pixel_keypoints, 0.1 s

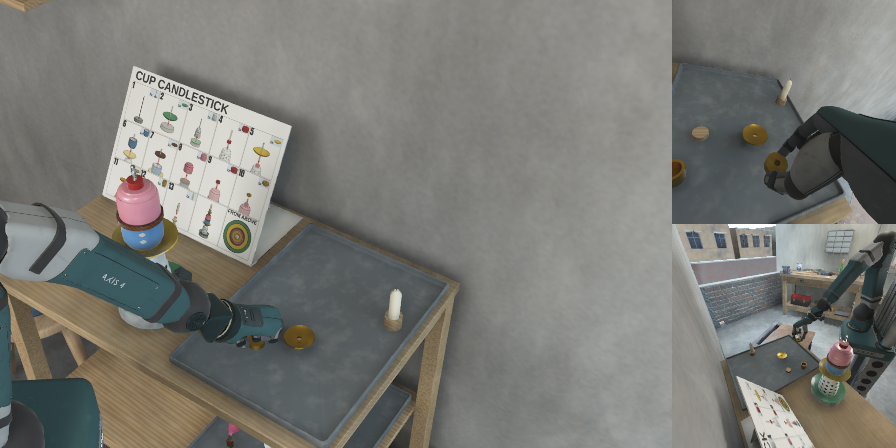R -134 196 1338, -11 53 84, 96 -16 22, 12, tips 15 28 124, 15 66 125, 6 45 63. Base. Camera 1121, 3 -77 -64

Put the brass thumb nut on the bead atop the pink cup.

R408573498400624499411619498t501512497i502488496m500500500 B500500500
